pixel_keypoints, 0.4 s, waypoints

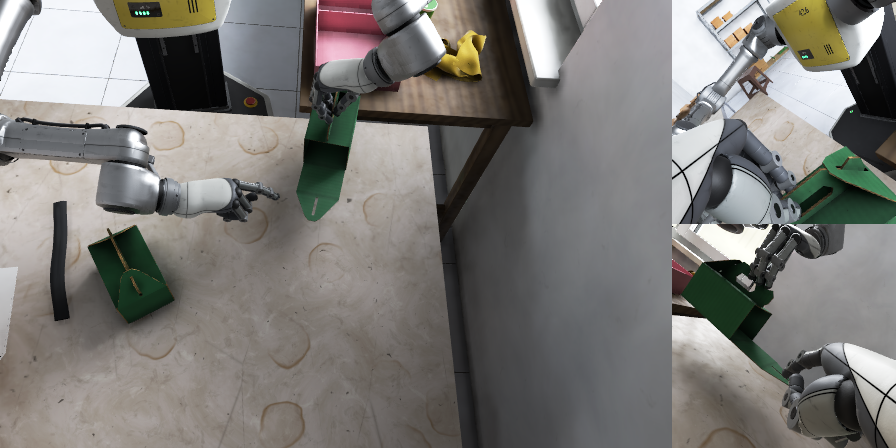R -178 -21 997, 38 39 84, 92 -28 -28, 0, tips 27 85 101, 31 119 131, 5 44 71, -11 41 64. L -7 -222 988, -15 47 87, 97 26 3, 0, tips 17 -42 134, 26 -56 136, 6 -56 135, -11 -51 131. Base. Camera 944, 9 -48 -87

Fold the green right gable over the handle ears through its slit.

R372440500t500500501m500500499r500500500 L504301556499365550489361549t501479491i496512494m500507497r500502499 B500500500
